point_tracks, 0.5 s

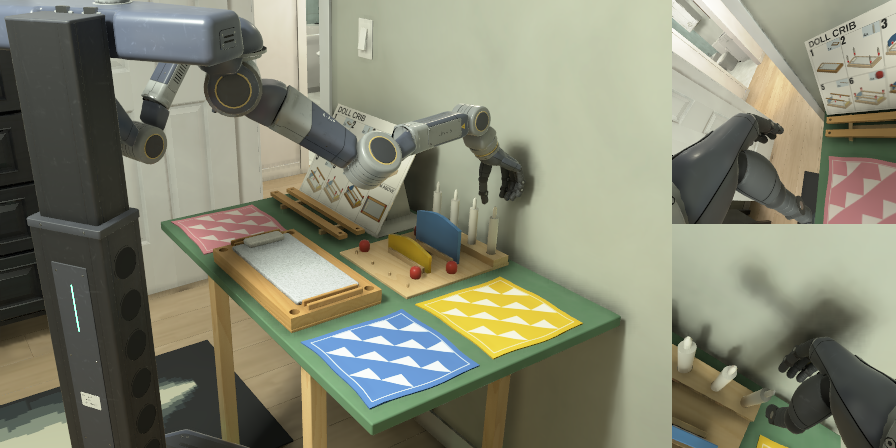R 381 -68 1682, 0 92 39, 84 -21 50, 46, tips 15 16 124, 21 77 126, 4 77 126, -12 78 122, -28 80 109. L -296 -326 1889, 0 91 41, -37 39 -84, 96, tips 15 12 123, 21 -106 124, 4 -106 125, -13 -107 122, -28 -104 102. Base. Camera 783, 0 -92 -40
0: (498.3, 146.7, 1.635)
1: (483.7, 197.5, 1.666)
2: (503.7, 192.2, 1.698)
3: (0.015, 0.016, 0.124)
4: (0.021, 0.077, 0.126)
5: (0.004, 0.077, 0.126)
6: (-0.012, 0.078, 0.122)
7: (-0.028, 0.080, 0.109)
10: (222.1, 57.2, 1.839)
11: (214.2, 107.3, 1.840)
12: (235.9, 97.0, 1.938)
13: (0.015, 0.012, 0.123)
14: (0.021, -0.106, 0.124)
15: (0.004, -0.106, 0.125)
16: (-0.013, -0.107, 0.122)
17: (-0.028, -0.104, 0.102)
base: (0.000, 0.000, 0.000)

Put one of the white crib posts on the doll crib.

0: (497.6, 158.4, 1.646)
1: (483.1, 208.6, 1.677)
2: (503.0, 203.1, 1.710)
10: (222.1, 57.2, 1.840)
11: (214.2, 107.4, 1.840)
12: (235.9, 97.0, 1.938)
